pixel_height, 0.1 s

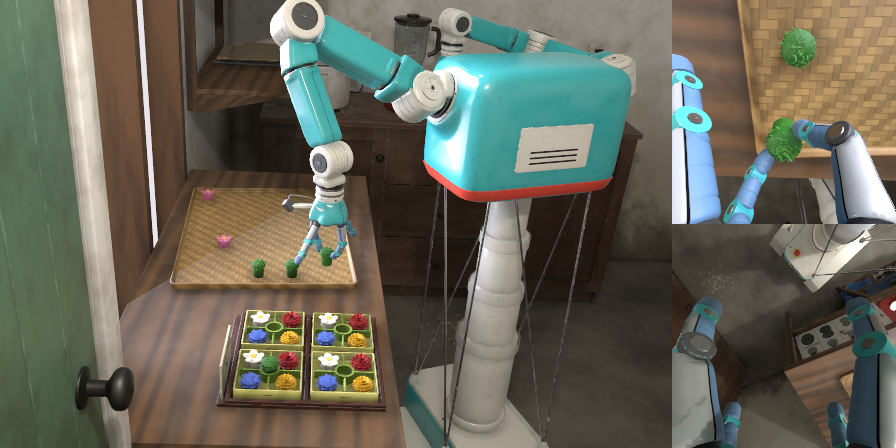R 337 512 1927, 0 100 0, -94 0 -33, 126, tips 0 -73 123, 72 0 123, 0 72 123, -72 0 123. L 15 713 1364, 0 100 1, -75 -1 66, 27, tips 0 19 124, 90 0 114, 0 -21 124, -93 0 112. Base. Camera 792, 2 43 90, 100 -5 0

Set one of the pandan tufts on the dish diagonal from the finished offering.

R445099280 L329253090500485500485t500496499i503500497m500506498r503500502 B500500500
